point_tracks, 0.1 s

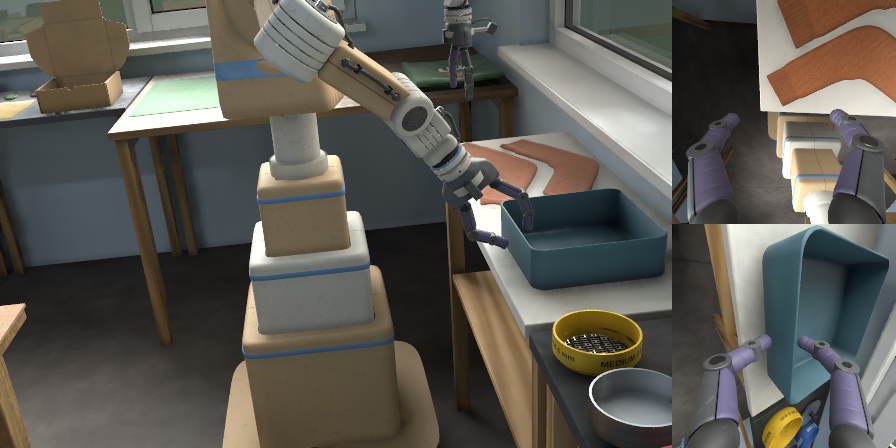R 286 13 1252, 66 67 34, 75 -62 -24, 30, tips 0 -23 146, 0 24 147. L 286 -314 1769, 10 92 37, 13 36 -92, 109, tips 0 63 146, 0 -62 147. Base. Camera 922, -10 -91 -40
0: (466.6, 180.1, 1.212)
1: (499.2, 240.5, 1.258)
2: (524.0, 221.2, 1.246)
3: (0.000, -0.023, 0.146)
4: (0.000, 0.024, 0.147)
10: (457.8, 32.8, 1.724)
11: (468.2, 91.7, 1.710)
12: (452.3, 80.6, 1.829)
13: (0.000, 0.063, 0.146)
14: (0.000, -0.062, 0.147)
base: (0.000, 0.000, 0.000)

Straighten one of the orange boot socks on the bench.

0: (473.2, 148.6, 1.194)
1: (498.5, 214.8, 1.242)
2: (524.9, 197.2, 1.233)
4: (0.000, 0.023, 0.147)
10: (467.3, 32.5, 1.731)
11: (483.2, 88.6, 1.718)
12: (456.8, 83.6, 1.819)
13: (0.000, 0.057, 0.146)
14: (0.000, -0.051, 0.147)
